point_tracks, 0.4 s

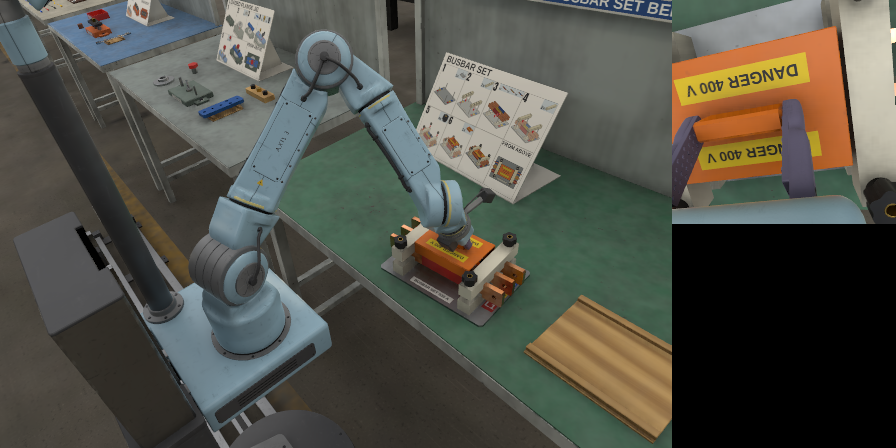R 279 41 1032, 46 41 79, 69 40 -61, 59. Camera 824, -12 -77 -63
0: (449.0, 219.3, 0.937)
1: (449.1, 234.7, 1.056)
2: (480.3, 250.1, 1.008)

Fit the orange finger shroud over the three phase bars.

0: (448.7, 227.1, 0.949)
1: (450.6, 242.3, 1.065)
2: (477.6, 255.9, 1.023)
